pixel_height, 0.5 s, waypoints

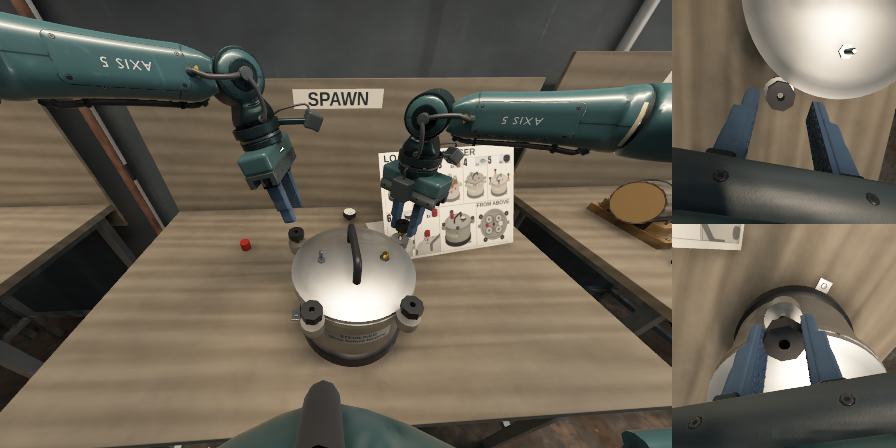R 138 279 361, 0 100 0, 64 0 -77, 29. L -81 228 348, 26 97 -3, -10 -1 -100, 41. Base. Camera 475, 0 61 80, 100 0 0

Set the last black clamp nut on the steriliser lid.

R402230182500500500472 L291207246 B500500500
